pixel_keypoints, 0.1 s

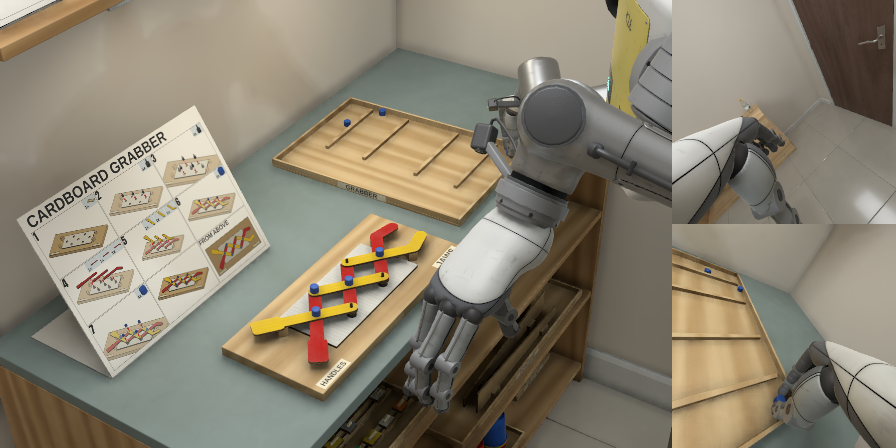R 353 -156 2159, 3 82 58, -12 -57 81, 2, tips 16 37 134, 17 64 135, 7 47 72, -11 45 63. L 119 121 996, 4 81 58, 72 -43 55, 104, tips 9 10 133, 25 -112 135, 6 -113 135, -11 -113 131. Base. Camera 1159, -4 -81 -58

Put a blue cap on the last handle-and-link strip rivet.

R676289492673371493671366491t500505499i501494498m500501498r500501499 L630539500 B500500500
